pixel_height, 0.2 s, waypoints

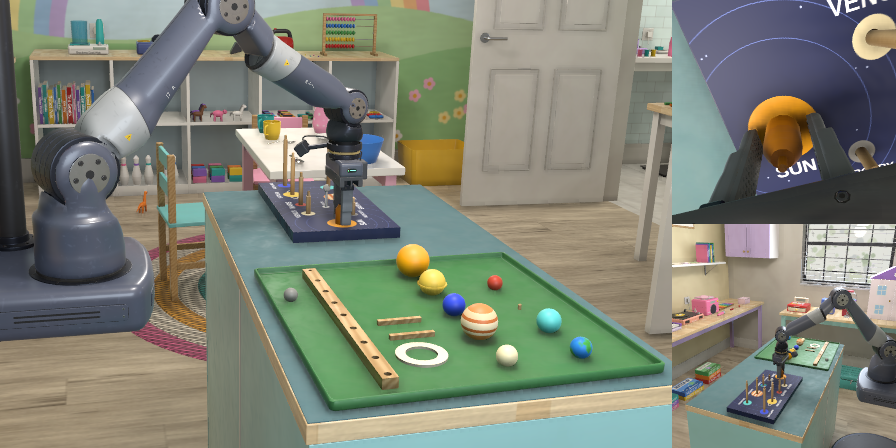R 28 483 1671, 0 100 0, -27 0 96, 40. Base. Camera 523, 1 29 96, 100 -3 0

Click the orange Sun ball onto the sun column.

R341210050 B500500500
